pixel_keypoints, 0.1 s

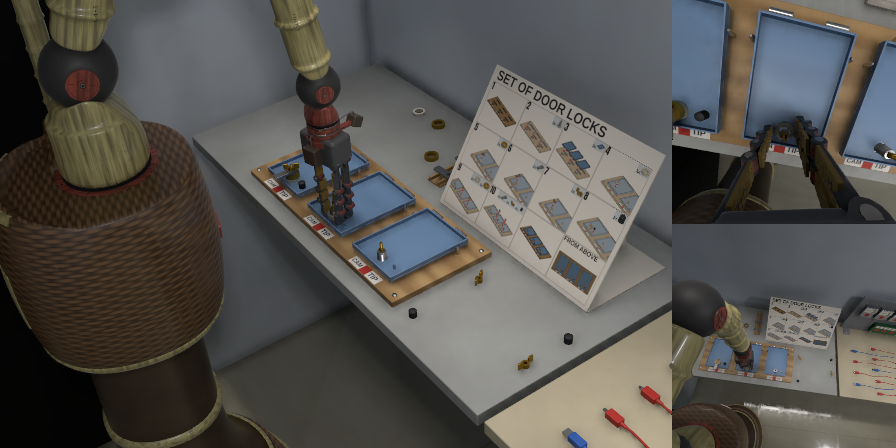R -4 -33 1853, 10 79 61, 72 36 -59, 37. Base. Camera 1959, -10 -79 -61

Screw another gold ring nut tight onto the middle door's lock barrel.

R490396498487464498507478498 B500500500
